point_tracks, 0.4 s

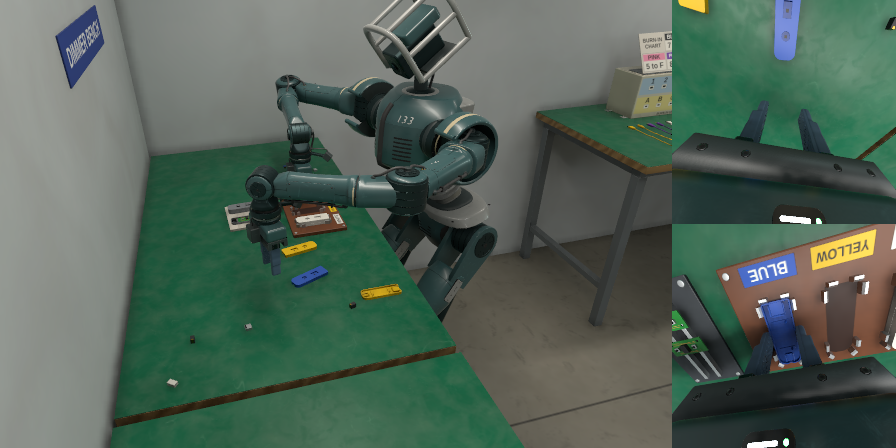R -108 -91 1622, 1 87 50, 25 48 -84, 33. L -150 93 1177, 2 86 50, 48 43 -76, 43. Base. Camera 1560, -2 -86 -50
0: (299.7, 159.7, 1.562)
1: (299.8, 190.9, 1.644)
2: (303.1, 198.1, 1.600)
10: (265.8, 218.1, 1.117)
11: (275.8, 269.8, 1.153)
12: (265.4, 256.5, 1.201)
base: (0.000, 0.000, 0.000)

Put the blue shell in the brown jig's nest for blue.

0: (299.8, 160.7, 1.564)
1: (299.4, 190.9, 1.652)
2: (303.6, 200.1, 1.595)
10: (265.8, 218.1, 1.117)
11: (275.8, 269.7, 1.153)
12: (265.4, 256.4, 1.201)
